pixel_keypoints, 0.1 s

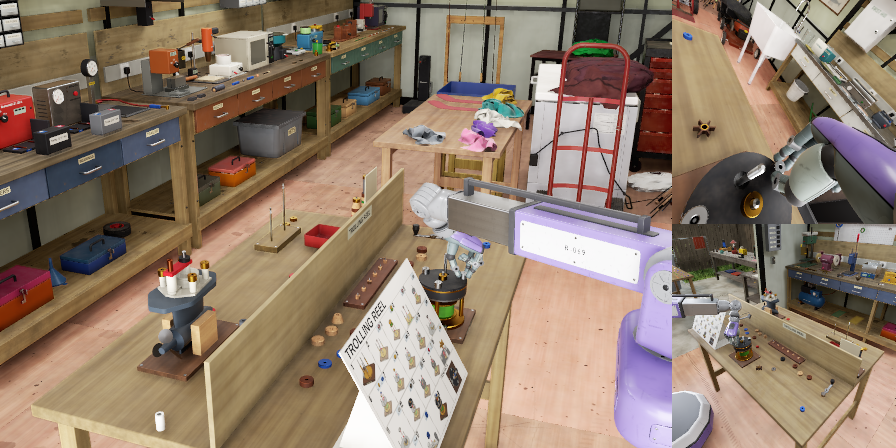R 317 119 1805, -1 93 37, 98 -7 20, 10, tips 15 35 121, 24 60 122, 6 59 123, -8 29 65, -17 31 56. Base. Camera 907, 0 -93 -36

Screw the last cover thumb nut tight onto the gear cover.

R628502501622570502630569499t502512496i498496499m500493497r500500498l500500500
